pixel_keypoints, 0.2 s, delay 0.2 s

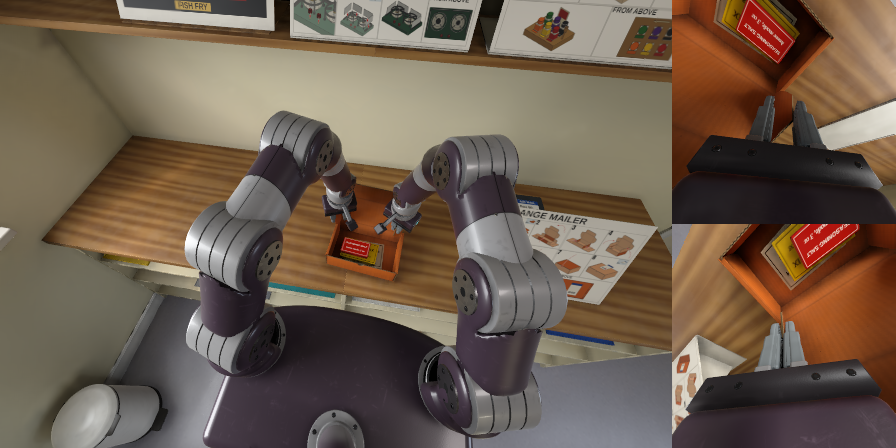R 197 11 849, 8 38 92, -76 -58 31, 7. L 9 -25 863, 0 36 93, -98 19 -8, 28. Base. Head 12 58. Camera 907, 0 -53 -85

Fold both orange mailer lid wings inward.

R566480501565508499556499502 L481458495479488492490482494
